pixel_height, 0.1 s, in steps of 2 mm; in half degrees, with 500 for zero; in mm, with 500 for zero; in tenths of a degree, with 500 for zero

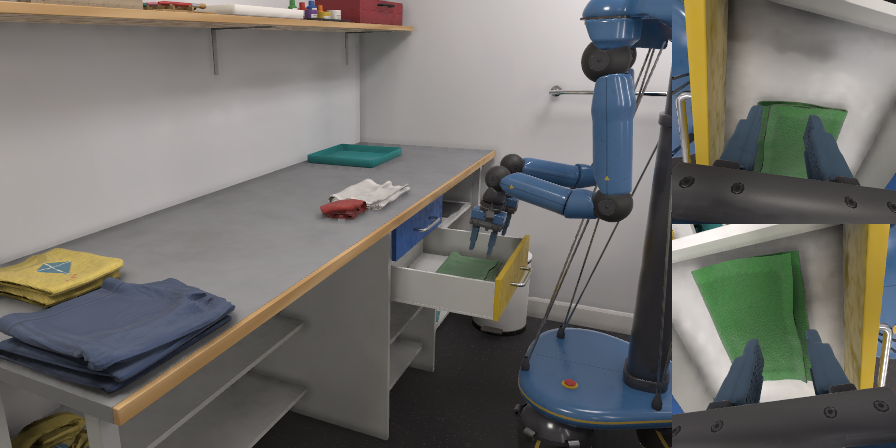R 529 596 1879, -15 99 8, 88 17 -45, 45. L 434 596 1690, -15 99 7, -88 -17 45, 44. Base. Camera 1273, -1 29 96, 100 2 0

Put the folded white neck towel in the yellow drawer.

R495228338500500500500 L480247338500500500500 B500545500
